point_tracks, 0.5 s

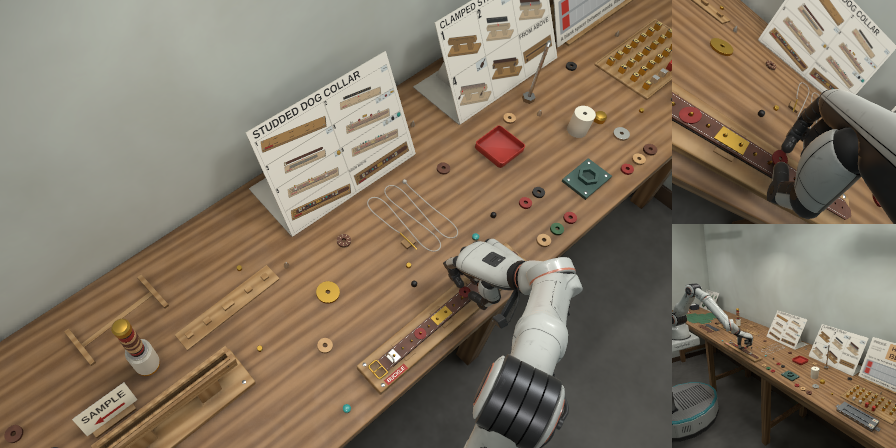R 298 153 1456, -4 48 88, -64 -68 34, 8, tips 24 45 155, 25 84 157, 9 64 89, -14 61 79, -31 59 72. Base. Camera 1361, 0 -53 -85
0: (476.8, 267.4, 1.351)
1: (468.7, 293.7, 1.451)
2: (460.0, 284.9, 1.461)
3: (0.024, 0.045, 0.155)
4: (0.025, 0.084, 0.157)
5: (0.009, 0.064, 0.089)
6: (-0.014, 0.061, 0.079)
7: (-0.031, 0.059, 0.072)
base: (0.000, 0.000, 0.000)

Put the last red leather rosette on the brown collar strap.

0: (472.8, 272.6, 1.358)
1: (465.1, 297.6, 1.459)
2: (458.9, 291.5, 1.466)
3: (0.025, 0.050, 0.152)
4: (0.026, 0.078, 0.154)
5: (0.009, 0.063, 0.090)
6: (-0.015, 0.062, 0.079)
7: (-0.030, 0.059, 0.073)
